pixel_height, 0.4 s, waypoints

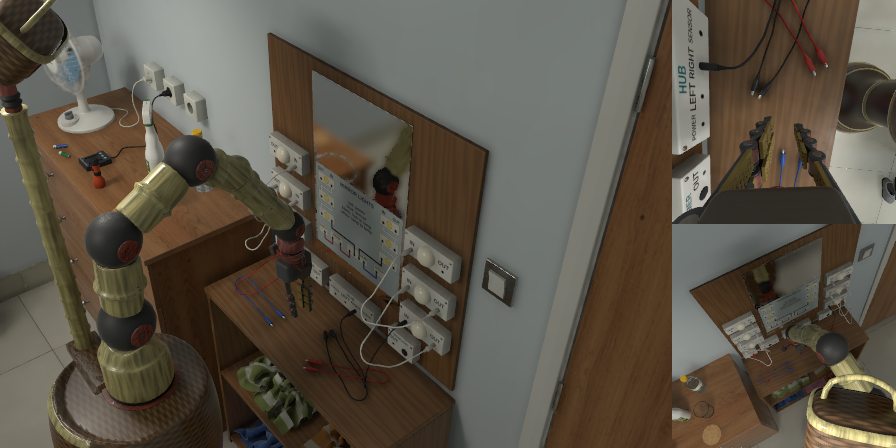R -108 1407 1474, 6 100 -4, -69 1 -72, 30. Base. Camera 1513, 0 60 80, 100 0 0

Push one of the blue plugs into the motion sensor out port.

R285311041499513503500 B500500500
